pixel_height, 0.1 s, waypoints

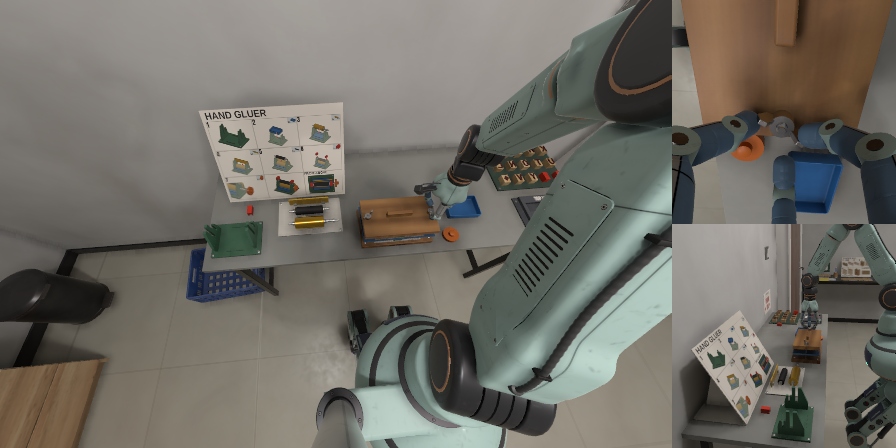R 302 593 344, 0 100 0, 37 0 93, 31, tips 0 -29 148, 14 13 145, -20 12 146. Base. Camera 704, 0 90 44, 100 0 0

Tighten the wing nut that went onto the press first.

R435204125500470500501t500496500i489501495m500500500 B500500500
